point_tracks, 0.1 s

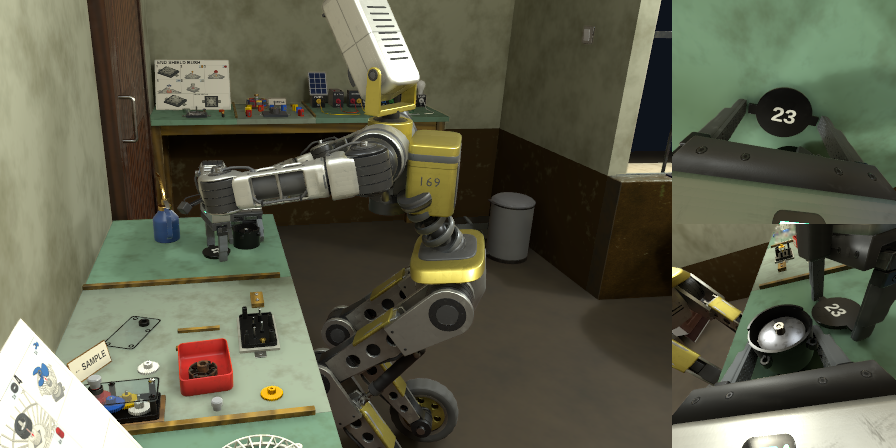R -247 37 1623, 23 64 -73, -97 7 -25, 72. L -314 66 1556, -3 93 35, -46 -33 83, 100. Base. Camera 627, 2 -94 -35
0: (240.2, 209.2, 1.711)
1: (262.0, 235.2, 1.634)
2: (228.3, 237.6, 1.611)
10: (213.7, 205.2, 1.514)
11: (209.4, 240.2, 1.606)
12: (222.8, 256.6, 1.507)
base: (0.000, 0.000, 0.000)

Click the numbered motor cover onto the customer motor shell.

0: (240.1, 209.4, 1.711)
1: (259.5, 235.6, 1.633)
2: (230.6, 237.8, 1.614)
10: (213.7, 205.2, 1.514)
11: (210.4, 241.7, 1.597)
12: (221.6, 255.0, 1.516)
